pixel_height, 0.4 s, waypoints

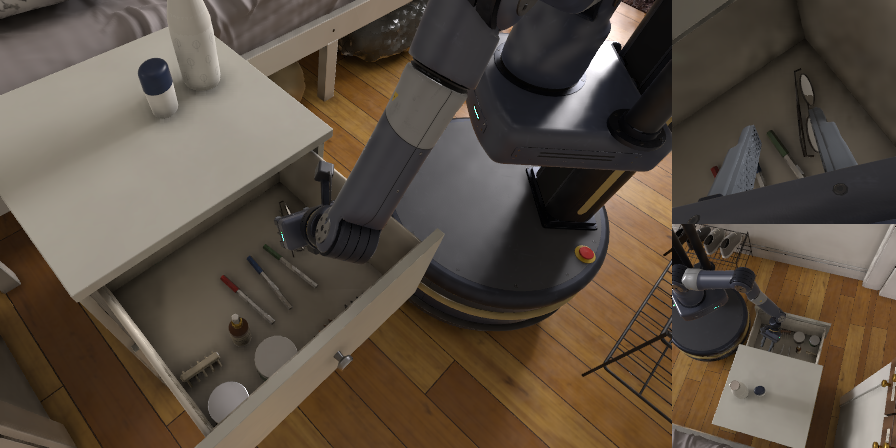R -29 651 443, -35 72 60, 89 6 45, 45. Camera 784, 6 83 55, 100 -7 0

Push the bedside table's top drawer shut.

R303219232489486509500
